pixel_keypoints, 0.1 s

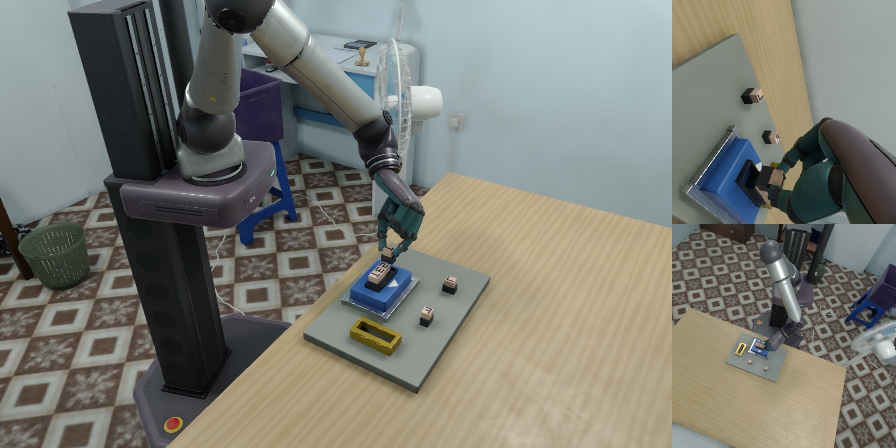R 100 42 956, -34 94 -2, 83 29 -48, 5, tips 15 33 124, 16 61 125, 7 45 63, -10 42 56, -22 42 51. Camera 1424, -2 -84 -54

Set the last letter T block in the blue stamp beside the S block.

R575450508548539507558543509t502512496i502488496m500500500r500499501l500500501
